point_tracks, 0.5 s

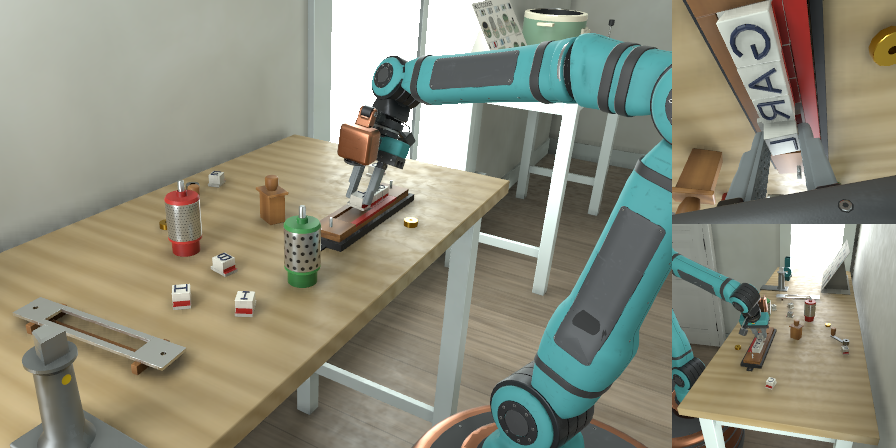R 46 -55 1219, -33 94 11, 84 35 -43, 26. Camera 518, 2 -91 -42
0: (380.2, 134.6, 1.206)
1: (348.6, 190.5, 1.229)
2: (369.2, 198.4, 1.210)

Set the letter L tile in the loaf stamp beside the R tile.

0: (379.9, 137.4, 1.210)
1: (351.3, 194.4, 1.232)
2: (369.3, 200.7, 1.214)
